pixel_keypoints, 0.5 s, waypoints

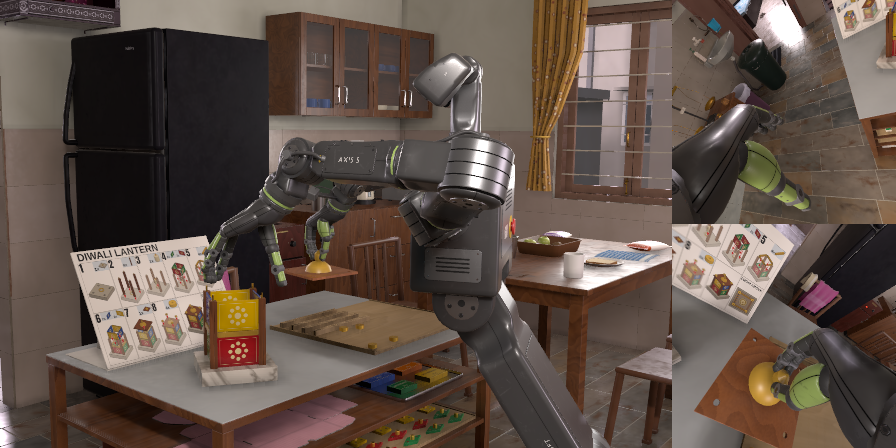R -44 78 1968, -2 99 14, -63 -12 77, 12, tips 15 33 125, 24 59 126, 7 61 126, -10 43 56, -22 42 51. L -146 88 1284, -1 99 13, 95 5 -31, 96, tips 15 12 123, 21 -106 124, 4 -106 125, -13 -107 122, -28 -104 102. Base. Camera 574, 1 -99 -12

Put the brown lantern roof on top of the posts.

R438467446442541450434540441t501515496i498493498m500492497r499499500l500500500 L412470500444581500381574500 B500500500
